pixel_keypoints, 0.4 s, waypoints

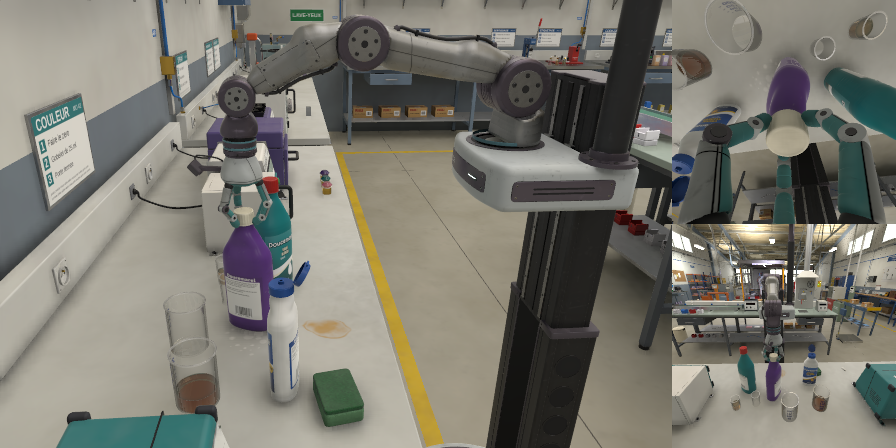R -174 -9 967, -2 92 39, 59 -30 75, 32, tips 0 -20 120, 22 13 121, -19 11 120. Camera 1504, 1 -92 -39

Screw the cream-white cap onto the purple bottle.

R404398501402495507416485497t500501500i498498500m502499500
